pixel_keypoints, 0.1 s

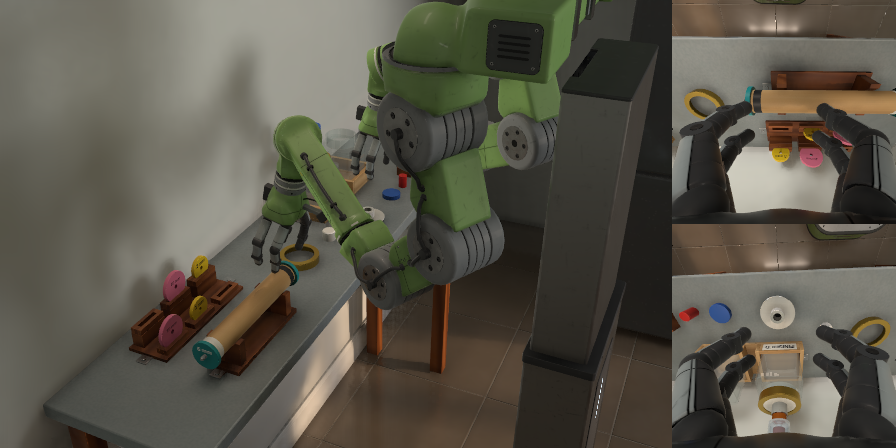R 84 -140 1837, -10 83 55, -46 45 -77, 72, tips 18 -44 147, 18 44 146, -18 44 147, -18 -44 147. L -109 53 1512, -16 80 57, -46 45 -76, 71, tips 18 44 146, 18 -44 147, -18 -44 147, -18 44 147. Base. Camera 955, -2 -87 -50

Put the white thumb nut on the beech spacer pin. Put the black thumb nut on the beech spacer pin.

R541341500543397502525422499t500499500i500500500m500500500r500500500 L451463500430557499456522502t500501500i500499500m500500500r500500500 B505450500
